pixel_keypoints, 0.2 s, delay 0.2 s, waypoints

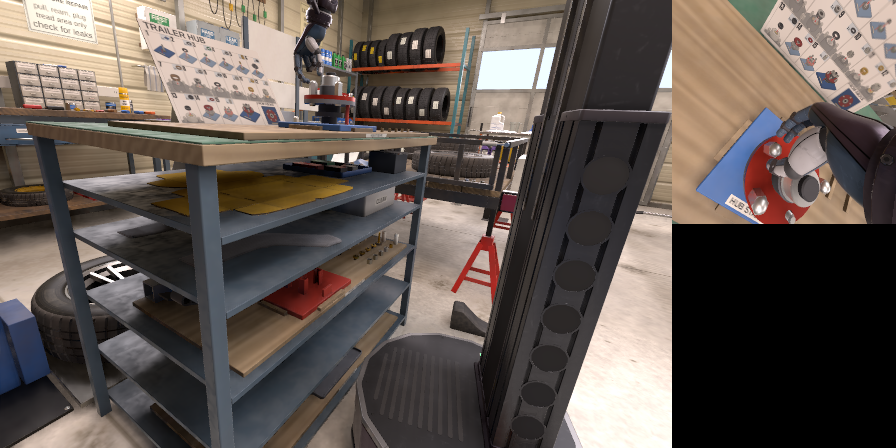R -61 -382 809, 26 96 10, -80 16 57, 31, tips 13 17 104, 20 61 105, 5 62 105, -8 34 55, -18 33 48. Base. Camera 891, 5 -95 -30

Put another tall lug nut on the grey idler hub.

R463178484483245487470256482t499500500i500500500m500501500r500500500l500500502 B500500500
